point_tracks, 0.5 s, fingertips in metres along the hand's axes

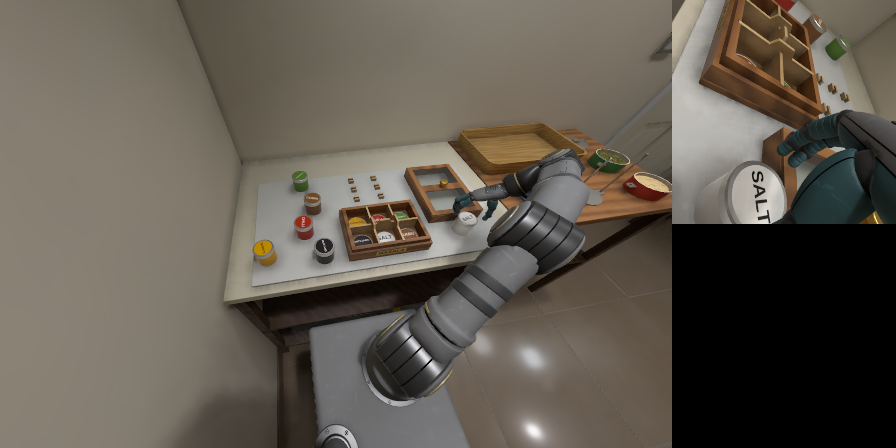R 401 -30 666, 0 63 78, -94 -27 21, 67, tips 12 -1 105, 20 79 105, 6 79 105. Base. Camera 587, 0 -63 -78
0: (491.9, 182.0, 0.573)
1: (485.7, 216.9, 0.657)
2: (454.4, 209.3, 0.676)
3 thumb: (0.012, -0.001, 0.105)
4 index: (0.020, 0.079, 0.105)
5 middle: (0.006, 0.079, 0.105)
base: (0.000, 0.000, 0.000)

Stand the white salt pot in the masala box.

0: (487.5, 188.1, 0.588)
1: (479.9, 220.8, 0.673)
2: (454.2, 214.6, 0.690)
3 thumb: (0.013, 0.007, 0.105)
4 index: (0.020, 0.072, 0.105)
5 middle: (0.006, 0.072, 0.105)
